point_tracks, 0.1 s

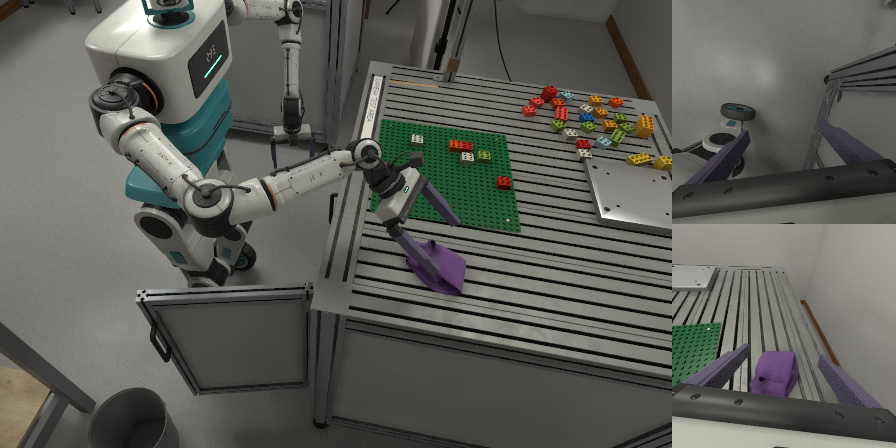R 227 41 924, 68 68 29, -45 69 -57, 128. L -165 -236 1688, -5 62 78, 98 -11 16, 128. Base. Camera 1790, 5 -63 -77
0: (406.7, 203.1, 0.889)
1: (452.6, 218.2, 0.966)
2: (431.0, 268.6, 0.882)
10: (291.5, 137.8, 1.594)
11: (311.3, 160.1, 1.699)
12: (273.1, 163.7, 1.676)
base: (0.000, 0.000, 0.000)

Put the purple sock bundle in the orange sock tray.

0: (411.6, 203.1, 0.891)
1: (456.1, 216.8, 0.971)
2: (438.5, 267.4, 0.884)
10: (291.5, 137.8, 1.594)
11: (311.3, 160.2, 1.699)
12: (273.1, 163.7, 1.676)
